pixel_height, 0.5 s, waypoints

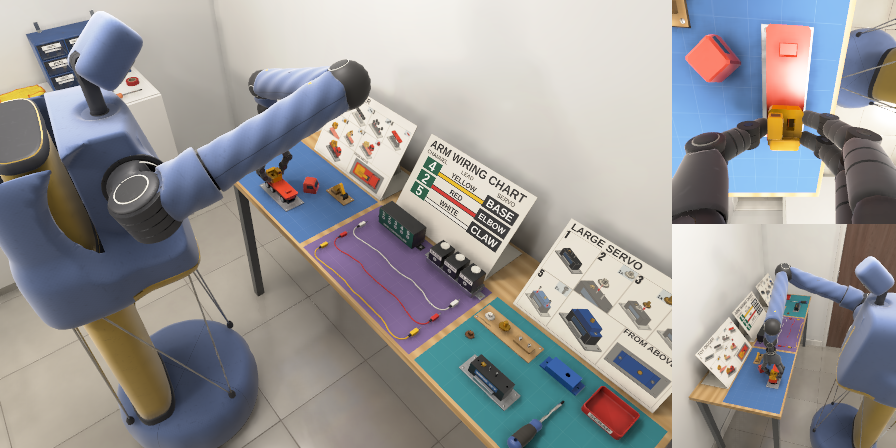R -234 1077 1411, -3 100 -2, -81 -3 -59, 38, tips 0 -29 176, 15 31 178, -15 31 178. Base. Camera 1154, 0 69 72, 100 0 0

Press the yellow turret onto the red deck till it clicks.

R273172074500500500485t500523492i500479494m500480494 B500500500
